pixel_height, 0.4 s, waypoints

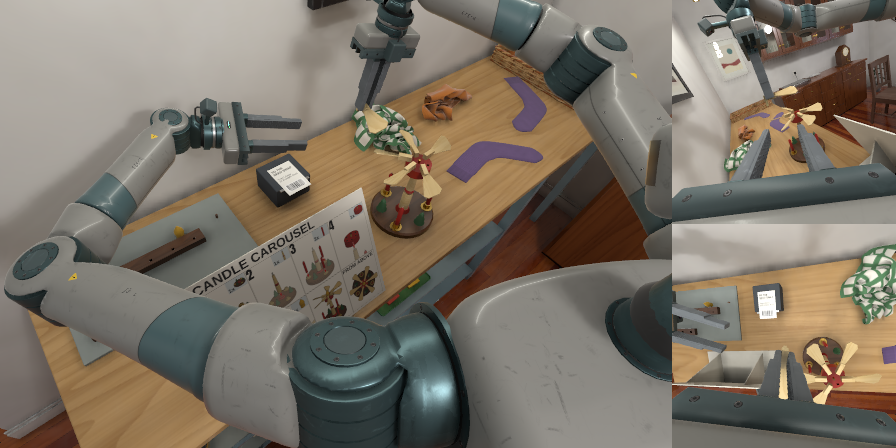R 108 516 723, -16 98 -6, 88 17 45, 11. L -36 562 656, 94 20 29, 26 17 -95, 50. Base. Camera 885, 7 80 59, 100 -9 0

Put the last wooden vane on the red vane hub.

R411127321508451491489 L246167238513516569500 B500500500
